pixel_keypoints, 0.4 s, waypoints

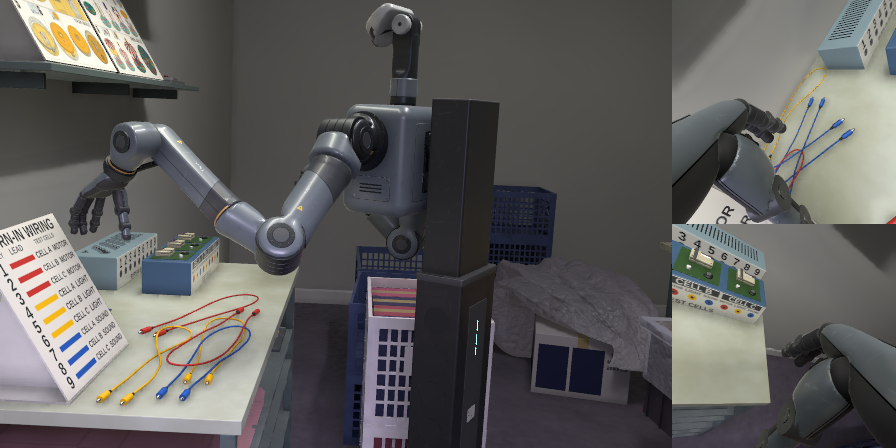R -67 -76 2075, -4 99 16, -84 -12 52, 96, tips 17 -13 122, 29 106 123, 6 107 125, -18 107 121. L -479 14 1476, -4 99 16, 84 12 -53, 96, tips 17 13 122, 29 -106 123, 6 -107 125, -18 -107 121. Base. Camera 1307, 4 -99 -16

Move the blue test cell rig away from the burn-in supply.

R479399501494463501461457501 L271423502291513502254503502 B500500518
